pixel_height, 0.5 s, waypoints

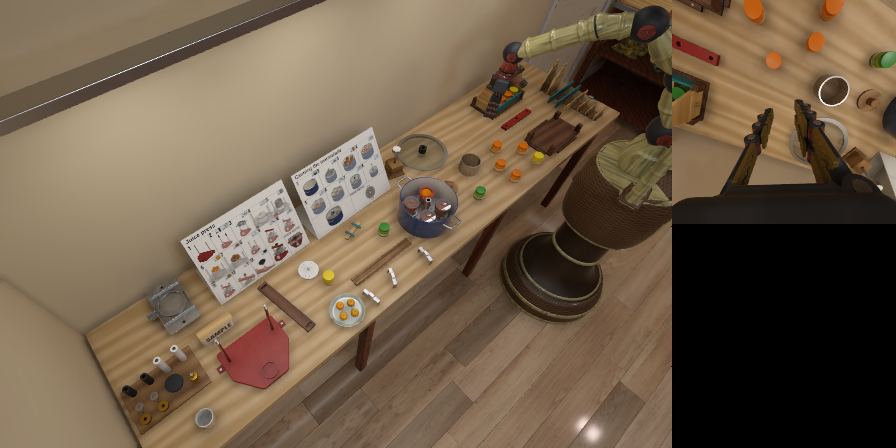R 687 1203 1457, -2 100 -1, -40 -2 -91, 35. Base. Camera 1435, 0 82 57, 100 0 0

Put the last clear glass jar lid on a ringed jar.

R504084247501514499503 B500500500
